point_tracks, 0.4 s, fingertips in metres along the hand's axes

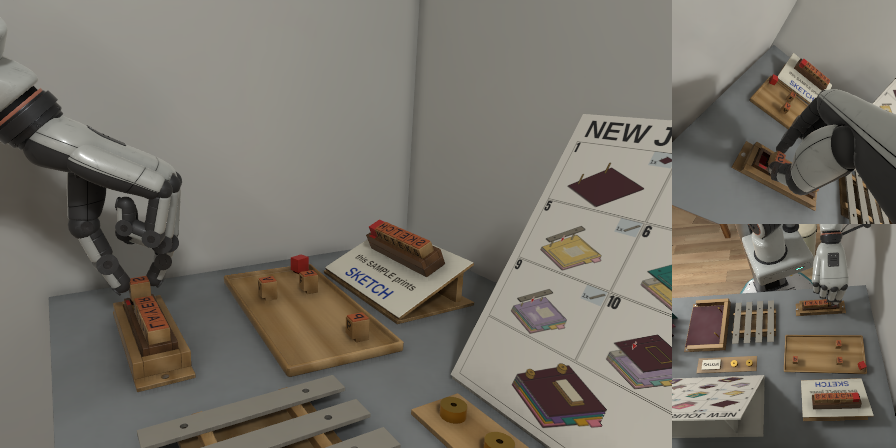R -231 59 612, 3 96 29, 89 -16 44, 6, tips 22 46 176, 23 83 178, 9 64 89, -14 61 79, -31 59 72. Base. Camera 295, 2 -96 -27
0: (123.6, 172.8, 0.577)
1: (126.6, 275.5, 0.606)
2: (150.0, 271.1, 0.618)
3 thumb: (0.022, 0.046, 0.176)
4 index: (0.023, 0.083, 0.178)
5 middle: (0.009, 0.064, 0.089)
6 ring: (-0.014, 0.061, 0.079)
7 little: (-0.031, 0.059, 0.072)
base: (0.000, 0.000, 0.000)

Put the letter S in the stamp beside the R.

0: (128.6, 177.1, 0.581)
1: (131.2, 278.8, 0.609)
2: (149.1, 275.9, 0.618)
3 thumb: (0.026, 0.068, 0.169)
4 index: (0.026, 0.062, 0.170)
5 middle: (0.009, 0.063, 0.090)
6 ring: (-0.014, 0.062, 0.079)
7 little: (-0.030, 0.059, 0.072)
